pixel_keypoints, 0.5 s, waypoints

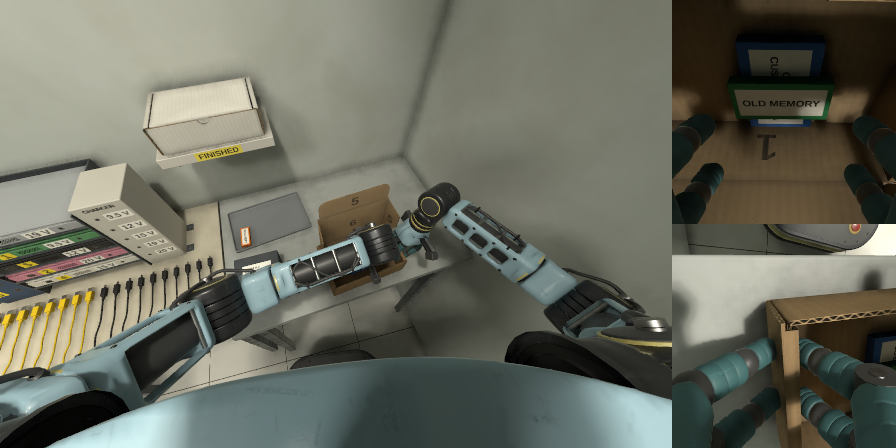R 180 77 696, -20 58 79, -93 15 -35, 5, tips 19 -11 131, 19 10 132, -19 12 131, -19 -9 131. L 48 69 681, -16 13 98, -93 32 -20, 86, tips 18 51 131, 19 -51 131, -19 -50 131, -19 50 131. Base. Head -7 57. Camera 1479, 0 -54 -84

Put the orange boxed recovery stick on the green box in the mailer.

R580503500563537498558538502t500508497i500485493m500485493r500513494 L505550348480571369517553370t500500500i500500500m500500500r500500500
